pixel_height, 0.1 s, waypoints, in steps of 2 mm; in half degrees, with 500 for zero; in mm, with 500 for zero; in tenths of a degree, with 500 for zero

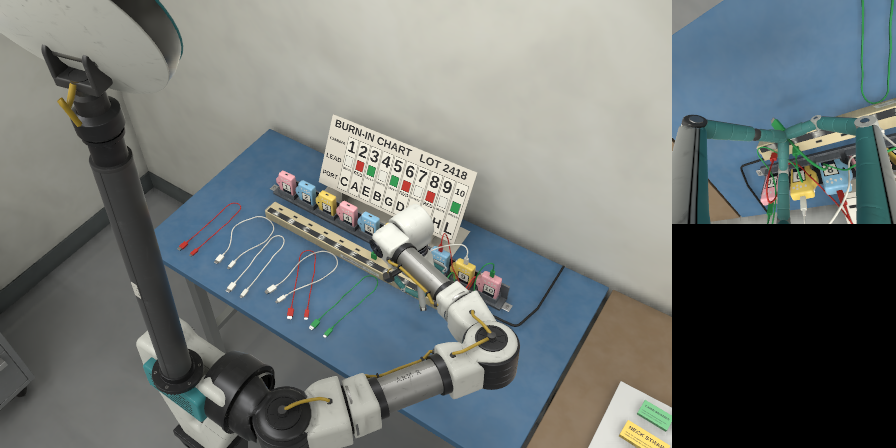R 158 1416 965, 12 99 -3, -3 3 100, 0, tips 0 -2 164, 7 4 167, -7 3 167. Base. Camera 2300, -3 75 66, 100 4 0

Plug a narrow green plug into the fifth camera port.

R394254457542529492501t500504498i490495494m510496494 B500500500
